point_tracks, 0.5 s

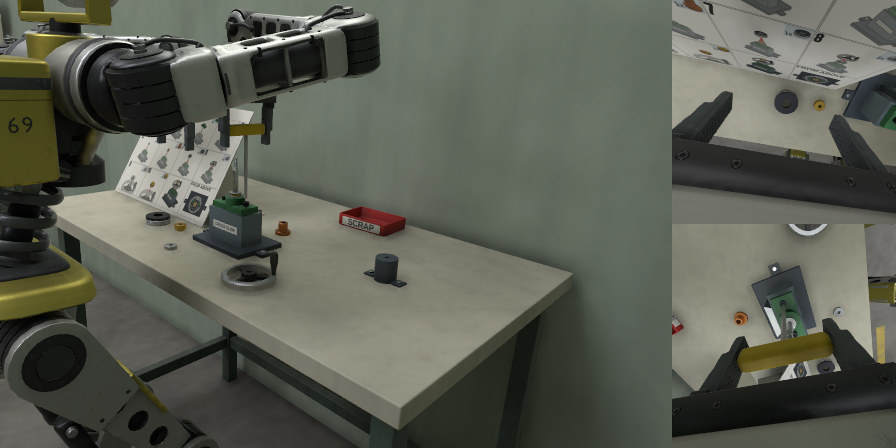R -179 -168 1027, -6 95 30, -75 15 -65, 83. L -384 -196 1229, -6 95 30, 75 24 -62, 110. Base. Camera 388, 6 -95 -30
0: (245.6, 76.0, 0.991)
1: (266.5, 137.4, 1.060)
2: (221.9, 139.8, 0.994)
10: (172.3, 88.9, 1.193)
11: (189.5, 144.8, 1.189)
12: (159.4, 137.1, 1.269)
base: (0.000, 0.000, 0.000)

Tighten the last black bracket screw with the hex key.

0: (246.7, 76.2, 0.991)
1: (244.7, 135.2, 1.070)
2: (247.3, 142.4, 0.984)
